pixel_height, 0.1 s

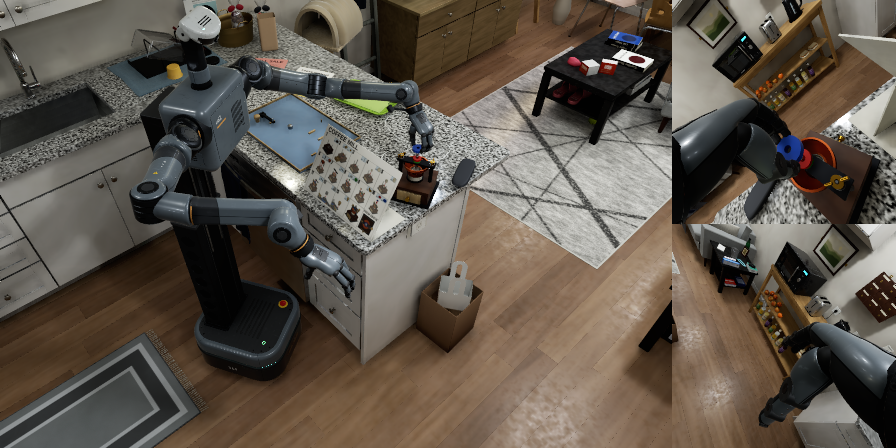R -44 1095 865, 0 100 0, 97 0 -26, 96, tips 16 -13 122, 29 106 123, 6 107 124, -18 107 121. L 296 1256 1649, 0 100 0, -60 0 80, 37, tips 18 -18 124, 26 -71 125, 6 -70 125, -14 -43 57. Base. Camera 1494, -2 71 70, 100 2 0

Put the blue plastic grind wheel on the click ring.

R328279399500500500500t500501500i500501500r500500500 L418146232499499501485t501490499i500506499m500503499r500500500 B500500500
